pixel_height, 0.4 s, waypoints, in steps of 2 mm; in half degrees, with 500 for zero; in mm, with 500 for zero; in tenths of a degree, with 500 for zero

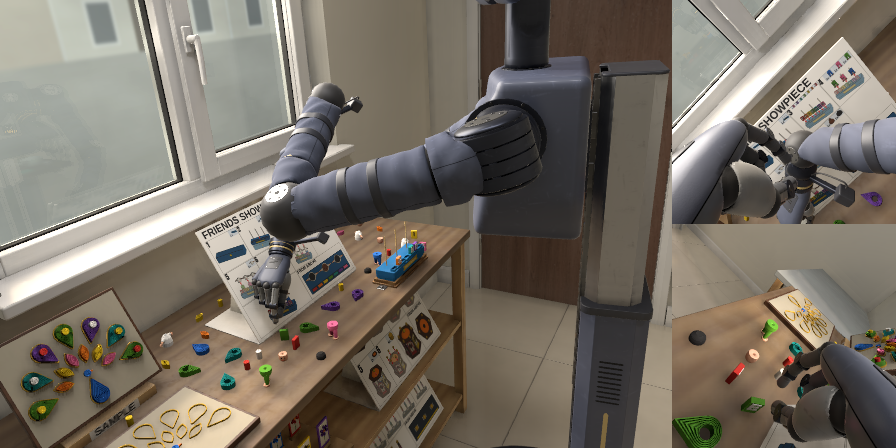R -201 641 1099, -7 98 -20, -32 -21 -93, 0, tips 16 45 122, 21 76 125, 6 36 72, -9 33 68, -20 34 62. L -99 355 1172, 0 100 0, 71 0 -71, 0, tips 16 -45 122, 21 -77 126, 5 -36 72, -9 -33 68, -19 -33 63. Base. Camera 1443, -4 36 93, 99 10 0

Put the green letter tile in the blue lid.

R281319392500498501500t500499500m500500501r500500499l501501500 L308183544t500500500i500500500m500500500r500500499l501500500 B500500500
